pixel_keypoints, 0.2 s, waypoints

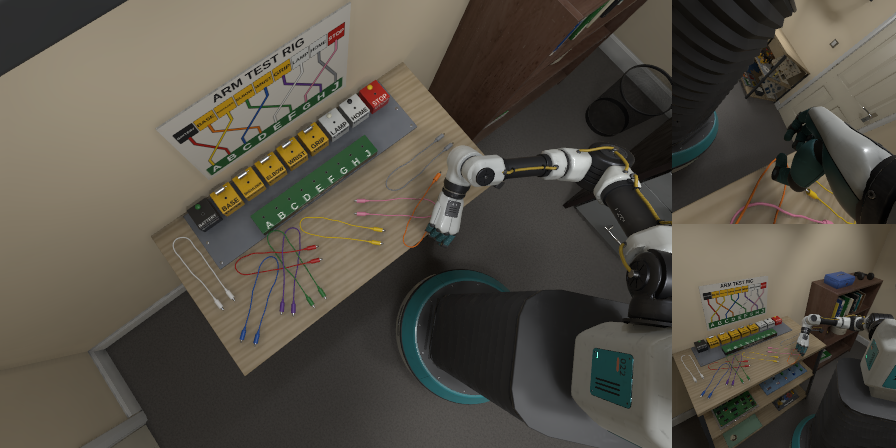R 284 28 1046, -18 43 89, -12 88 -45, 11, tips 17 28 106, 18 65 108, 7 44 75, -10 40 66, -22 39 59. Base. Camera 1096, 1 -19 -98

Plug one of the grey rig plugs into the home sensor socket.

R620484500600508498600519501t500500500i500500500m500500500r500500500l501500500 B485428619
